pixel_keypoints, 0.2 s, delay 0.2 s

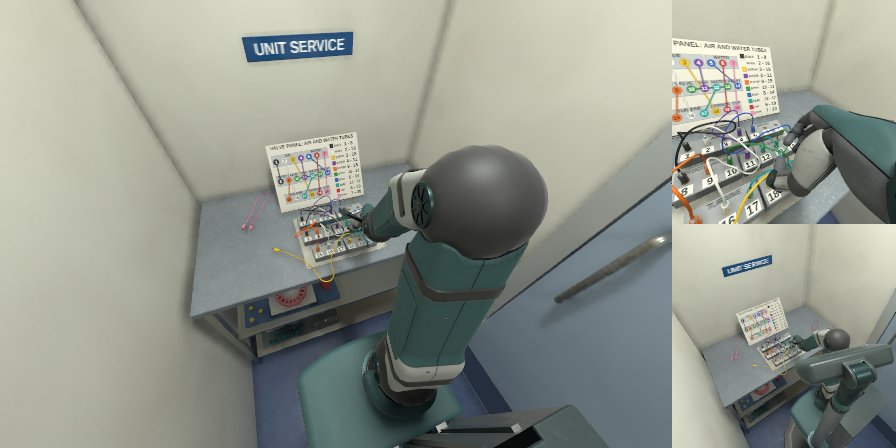R 62 -8 787, -45 33 83, 52 -66 55, 12, tips 17 28 106, 17 66 108, 7 44 74. Base. Head -19 47. Camera 740, 0 -68 -73

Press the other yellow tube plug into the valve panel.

R504470479484499470487492466t500500500i500500500m500500500 B500500500
